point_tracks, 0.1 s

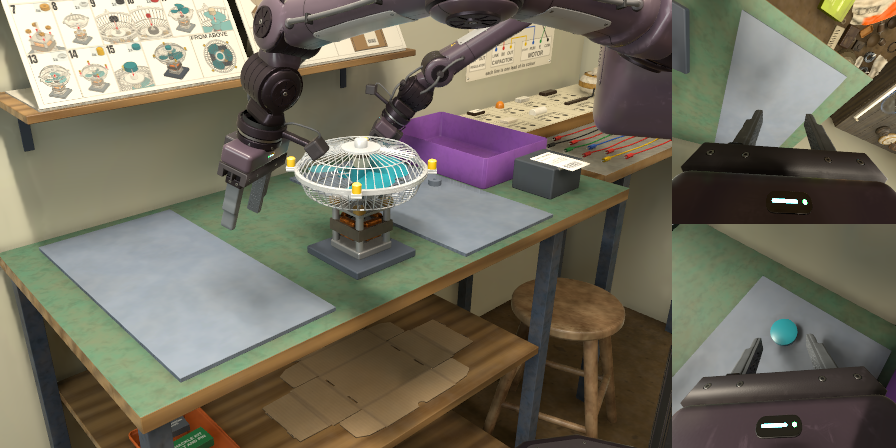R 59 -171 1679, -63 66 41, 17 -40 90, 63. L -139 -19 1006, -26 83 50, -43 37 -82, 60. Base. Camera 589, -1 -91 -41
0: (390.3, 119.5, 1.629)
1: (356.1, 159.7, 1.642)
2: (360.9, 149.4, 1.716)
10: (257.5, 139.1, 0.946)
11: (226.4, 220.3, 0.973)
12: (255.8, 201.4, 1.039)
base: (0.000, 0.000, 0.000)

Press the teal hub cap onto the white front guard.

0: (384.5, 126.0, 1.637)
1: (350.4, 165.8, 1.651)
2: (355.4, 155.2, 1.725)
10: (257.5, 139.1, 0.946)
11: (226.5, 220.3, 0.973)
12: (255.9, 201.4, 1.039)
